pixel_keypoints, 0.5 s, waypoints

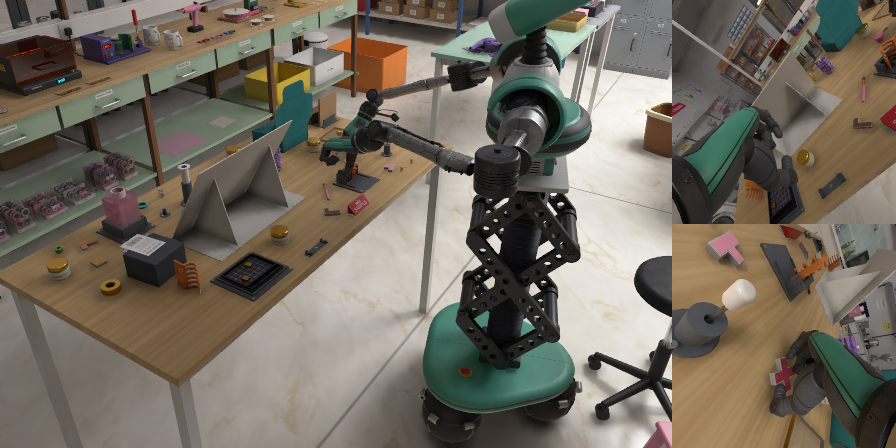R 59 -263 2309, -29 74 61, -39 49 -78, 27, tips 16 18 106, 16 76 107, 6 44 74, -10 40 66, -22 40 60. L -9 -144 1683, -33 77 55, 68 60 -43, 18, tips 17 -24 106, 17 -70 108, 6 -44 74, -10 -40 66, -21 -39 60. Base. Camera 1004, 0 -85 -53

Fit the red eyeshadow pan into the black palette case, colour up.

R525353500517390498513396502t501505500i501495502m500500500r500500500l500500500 L511365500502427499490413501t501500500i500500500m500500500r500500500l501500500
